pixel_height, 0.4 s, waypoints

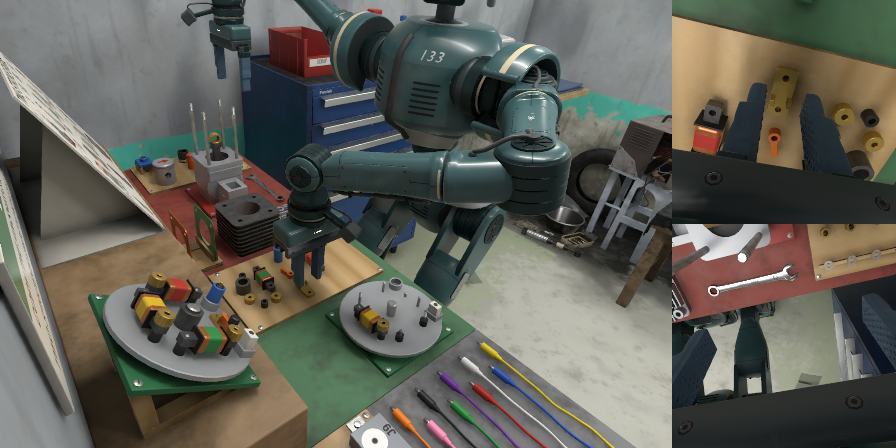R -227 265 1013, 0 100 0, -62 0 79, 110. L -24 485 579, 0 100 0, -79 0 -62, 27. Base. Camera 525, 3 54 84, 100 -5 0

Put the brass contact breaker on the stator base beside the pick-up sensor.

R232078259 L307286013 B500500500
